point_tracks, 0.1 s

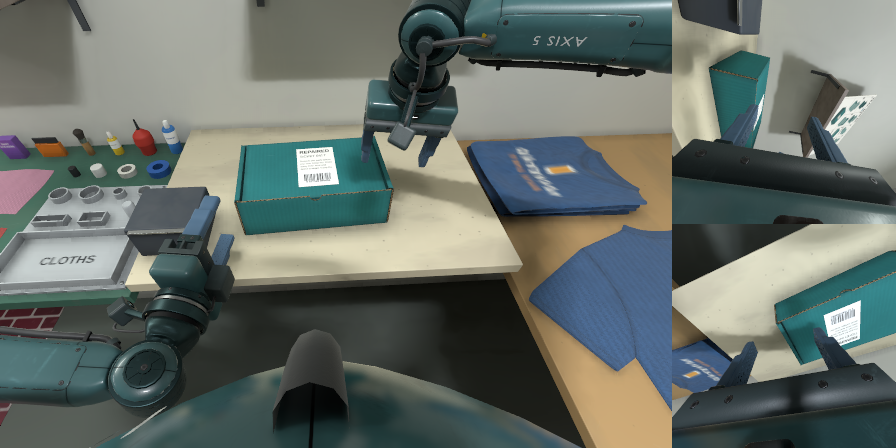R 92 -108 513, -4 45 89, -100 -8 0, 80. L -168 1 466, 9 -74 66, -1 -67 -75, 70. Base. Head -3 48. Camera 497, 0 -67 -74
0: (412.5, 93.4, 0.406)
1: (425.2, 157.1, 0.513)
2: (362.1, 151.9, 0.513)
10: (184.3, 298.7, 0.387)
11: (208.1, 200.8, 0.433)
12: (225.4, 242.9, 0.500)
base: (0.000, 0.000, 0.000)
head: (-0.053, 0.838)

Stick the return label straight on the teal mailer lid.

0: (441.2, 92.0, 0.381)
1: (449.3, 162.5, 0.485)
2: (382.5, 155.5, 0.488)
10: (184.6, 298.6, 0.387)
11: (208.3, 200.9, 0.433)
12: (225.6, 243.0, 0.500)
